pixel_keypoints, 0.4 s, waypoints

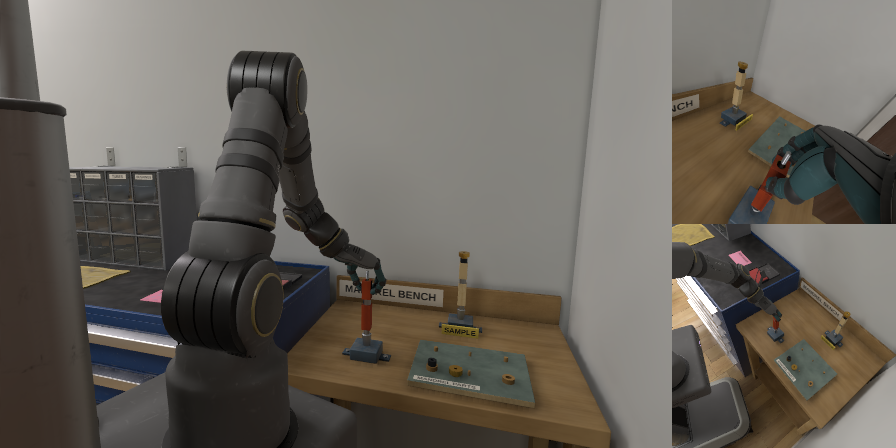R 66 133 867, 13 85 51, 95 5 -32, 15, tips 13 25 104, 20 52 106, 5 53 105. Base. Camera 1217, 0 -99 -17

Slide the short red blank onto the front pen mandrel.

R524522500521591501539594499t500499500i500502500m500501500
